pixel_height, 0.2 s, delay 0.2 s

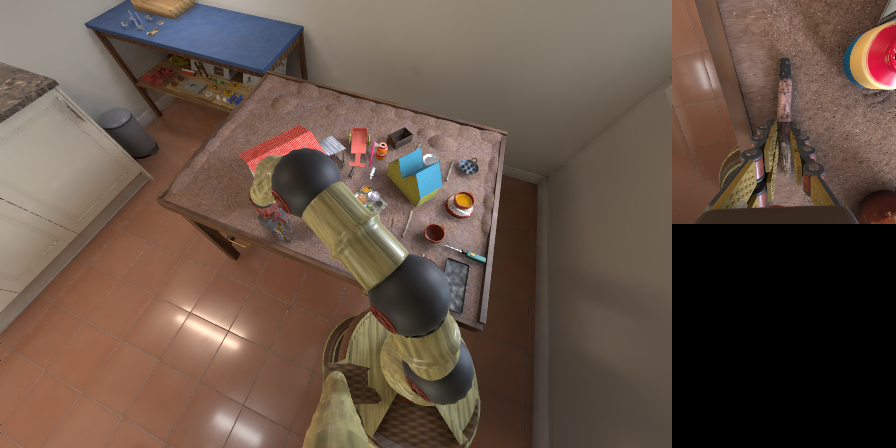R -227 910 432, 0 100 0, 52 0 86, 14. Base. Head 4 62. Camera 933, 0 89 47, 100 0 0

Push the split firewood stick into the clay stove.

R279233024500500500494 B500500500 E500499
